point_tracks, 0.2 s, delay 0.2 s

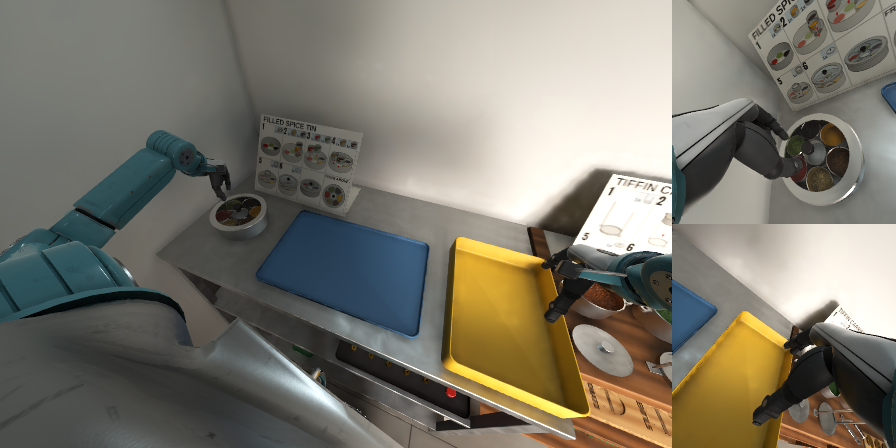R 394 118 409, 0 69 72, 54 -61 58, 96, tips 15 -12 123, 21 106 124, 4 106 125. L -344 -101 697, 0 69 73, 6 73 -68, 22, tips 15 -21 124, 15 -72 125, 7 -43 74. Base. Head 33 46. Camera 601, 0 -69 -72
0: (608.8, 247.2, 0.322)
1: (551.2, 314.2, 0.375)
2: (550.2, 264.7, 0.443)
3: (0.015, -0.012, 0.123)
4: (0.021, 0.106, 0.124)
5: (0.004, 0.106, 0.125)
10: (208.8, 155.7, 0.610)
11: (222.7, 194.8, 0.683)
12: (226.4, 186.4, 0.712)
13: (0.015, -0.021, 0.124)
14: (0.015, -0.072, 0.125)
15: (0.007, -0.043, 0.074)
base: (0.000, 0.000, 0.000)
head: (0.575, 0.808)

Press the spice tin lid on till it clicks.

0: (608.5, 247.0, 0.323)
1: (551.0, 314.1, 0.376)
2: (550.1, 264.7, 0.443)
10: (207.1, 155.2, 0.602)
11: (221.3, 195.0, 0.674)
12: (225.1, 186.5, 0.703)
15: (0.007, -0.044, 0.073)
